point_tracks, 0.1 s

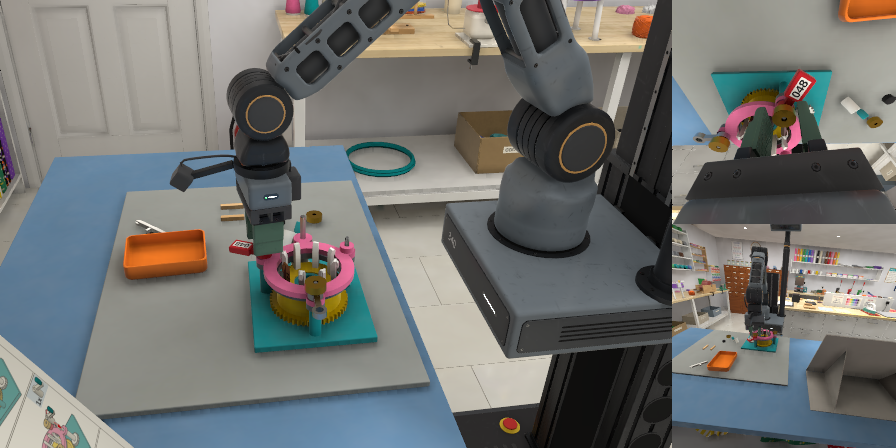R -96 17 862, -3 86 52, -32 -50 81, 33. Base. Camera 573, 3 -86 -52
0: (260.4, 154.7, 0.800)
1: (268.1, 246.1, 0.840)
2: (259.1, 225.9, 0.883)
base: (0.000, 0.000, 0.000)

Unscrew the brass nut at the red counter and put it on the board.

0: (260.4, 154.7, 0.800)
1: (257.3, 246.2, 0.839)
2: (269.5, 225.8, 0.884)
